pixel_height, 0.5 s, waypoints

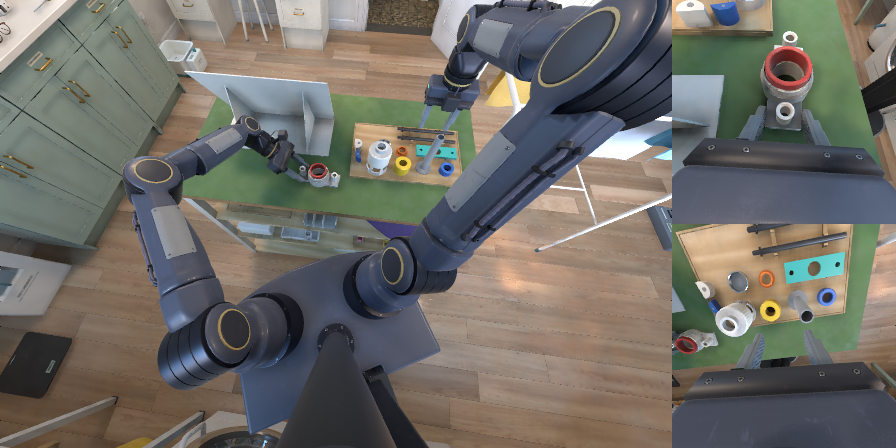R 277 473 500, 0 100 0, 98 0 -18, 56. L -120 679 485, 69 71 -17, -24 0 -97, 51. Base. Camera 697, 0 92 38, 100 0 0

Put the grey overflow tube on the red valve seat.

R448124218500500500500 L302172016500500500490 B500500500
